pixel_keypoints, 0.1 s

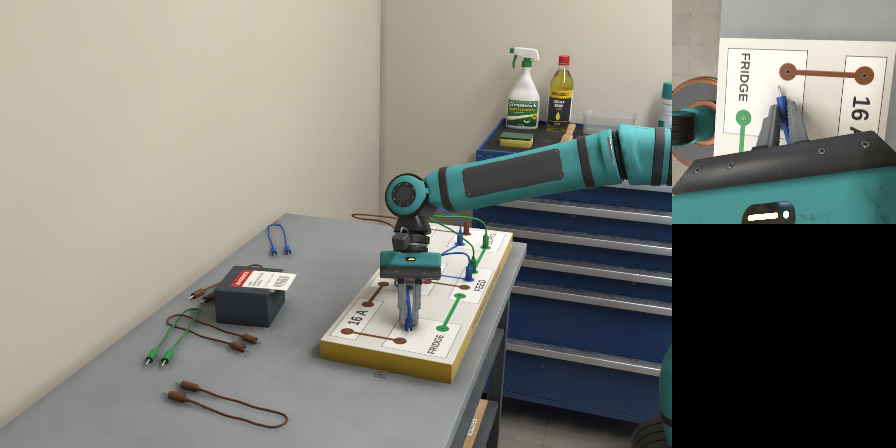R 134 173 1363, -4 99 -14, -100 -3 9, 12. Base. Camera 703, -1 -93 -35

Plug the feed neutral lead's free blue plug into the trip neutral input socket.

R573539500577636500565635499 B500500500
